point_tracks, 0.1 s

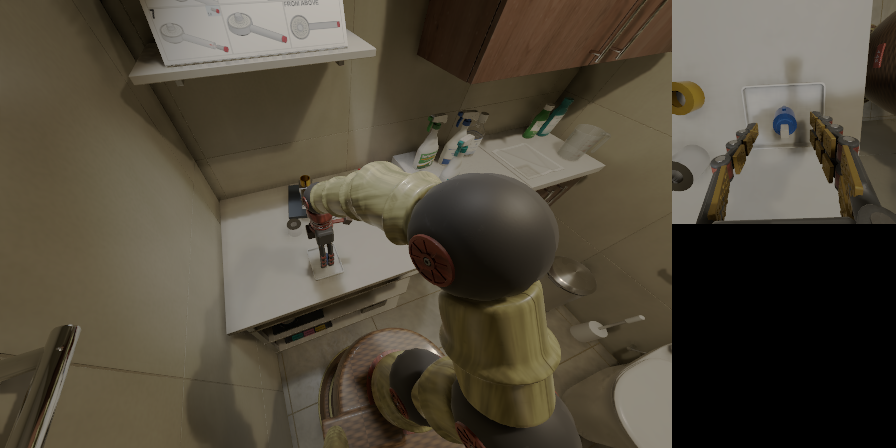R -43 103 793, 0 61 79, 30 75 -58, 71. Base. Camera 756, 0 -61 -79
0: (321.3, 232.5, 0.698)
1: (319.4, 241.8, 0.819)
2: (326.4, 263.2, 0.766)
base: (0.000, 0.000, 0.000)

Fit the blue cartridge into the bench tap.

0: (321.6, 234.9, 0.707)
1: (320.5, 246.2, 0.822)
2: (325.7, 262.1, 0.782)
